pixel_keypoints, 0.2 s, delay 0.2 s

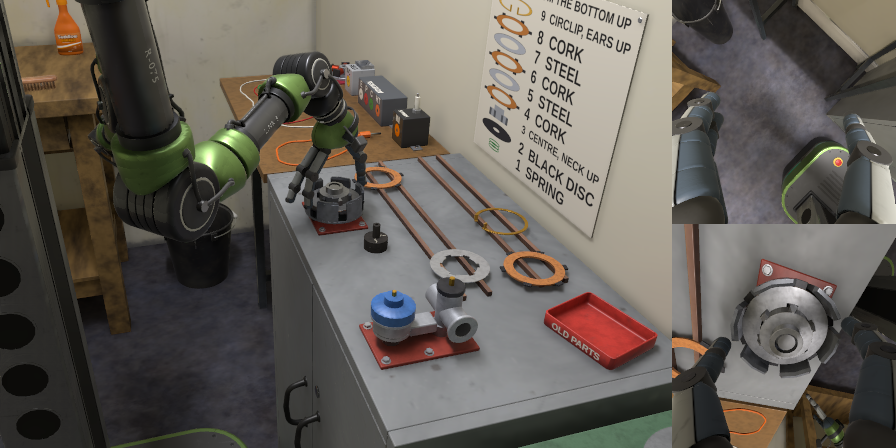R -4 -66 1196, -2 87 50, -78 30 -56, 126, tips 0 -68 146, 12 67 147, -12 90 138. L -395 -48 1587, 21 56 80, 83 34 -45, 126, tips 0 75 145, 12 -74 147, -12 -74 147. Base. Camera 1500, 2 -86 -50

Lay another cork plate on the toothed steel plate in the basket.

R499338490529416490465447491t500499500i500501500m500501500 L318424500
